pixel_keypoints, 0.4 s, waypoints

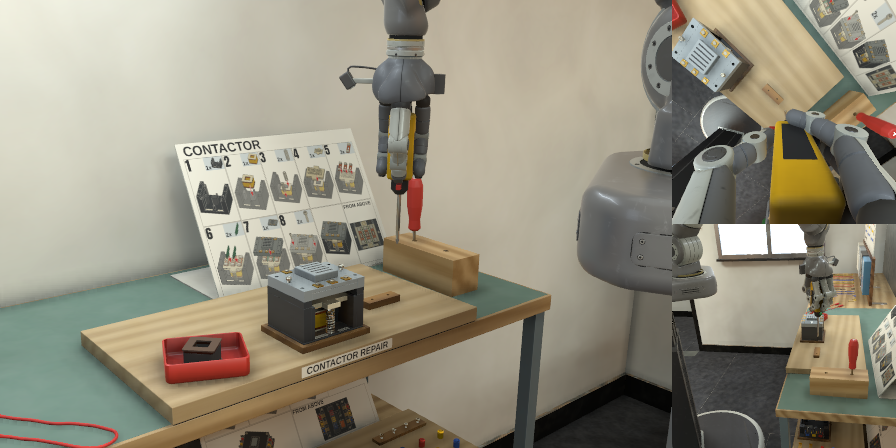R 105 -94 1219, -2 96 27, 17 -26 95, 35, tips 0 -22 174, 30 11 175, 0 37 178, -30 12 175. Base. Camera 1321, 1 -97 -25

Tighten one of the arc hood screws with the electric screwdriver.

R540299443540420449532412439t500526488i500498500m500469490r500498500
